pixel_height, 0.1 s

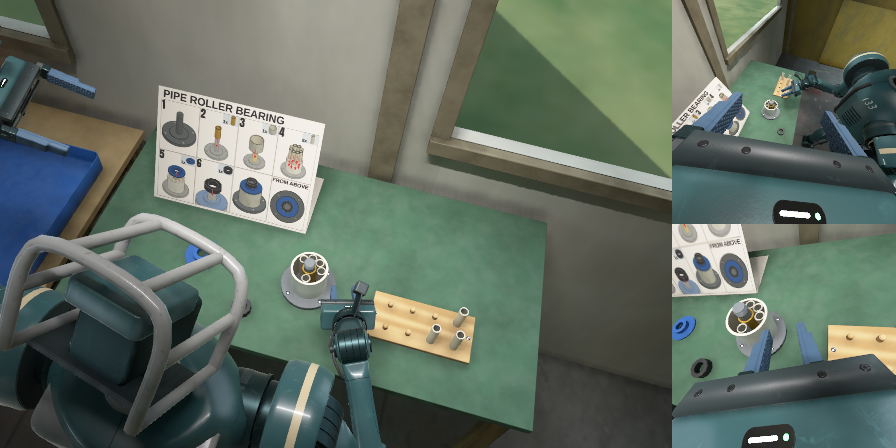R 97 1135 576, -3 56 83, 100 1 3, 34. L -375 699 650, 91 40 -9, -13 8 -99, 110. Base. Camera 1262, 6 83 55, 100 -7 0

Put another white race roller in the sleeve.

R367299126500514500500 L074118563 B500500500
